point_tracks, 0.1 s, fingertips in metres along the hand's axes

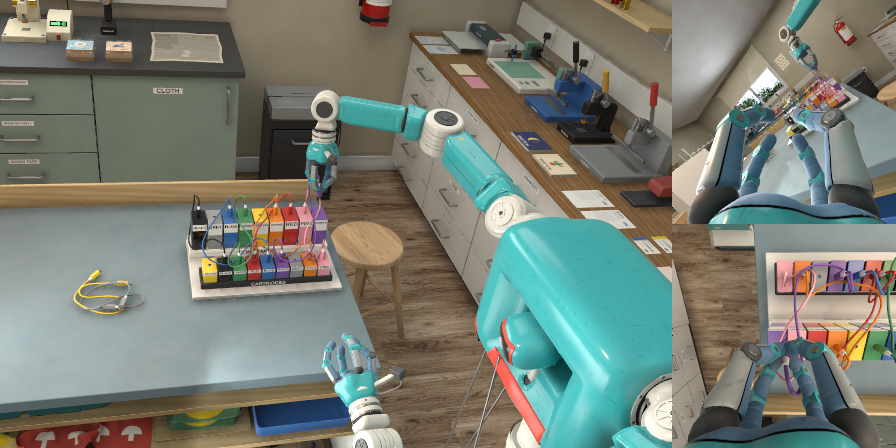R -40 -94 1735, -7 91 41, -86 -26 43, 5, tips 0 -6 122, 8 0 122, 0 12 123, -10 0 122. L 16 238 1325, -28 -76 59, 94 -9 32, 30, tips 0 22 123, 22 0 123, 0 -22 123, -22 0 123. Base. Camera 1123, 12 -82 -56
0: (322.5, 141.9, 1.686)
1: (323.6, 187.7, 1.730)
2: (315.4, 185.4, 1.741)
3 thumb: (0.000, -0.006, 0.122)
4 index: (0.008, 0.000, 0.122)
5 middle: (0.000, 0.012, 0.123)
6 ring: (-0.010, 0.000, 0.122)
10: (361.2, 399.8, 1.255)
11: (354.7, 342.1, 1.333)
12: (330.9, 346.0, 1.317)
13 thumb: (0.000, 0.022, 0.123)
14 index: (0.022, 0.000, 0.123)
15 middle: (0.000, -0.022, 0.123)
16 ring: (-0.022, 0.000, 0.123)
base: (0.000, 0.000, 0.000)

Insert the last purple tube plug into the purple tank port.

0: (322.8, 145.1, 1.722)
1: (321.4, 187.4, 1.780)
2: (315.0, 185.0, 1.788)
3 thumb: (0.000, 0.025, 0.091)
4 index: (-0.033, 0.000, 0.074)
5 middle: (0.000, -0.032, 0.073)
6 ring: (0.032, 0.000, 0.072)
10: (361.1, 399.6, 1.255)
11: (354.6, 341.9, 1.334)
12: (330.8, 345.8, 1.317)
13 thumb: (0.000, 0.021, 0.123)
15 middle: (0.000, -0.021, 0.123)
16 ring: (-0.022, 0.000, 0.124)
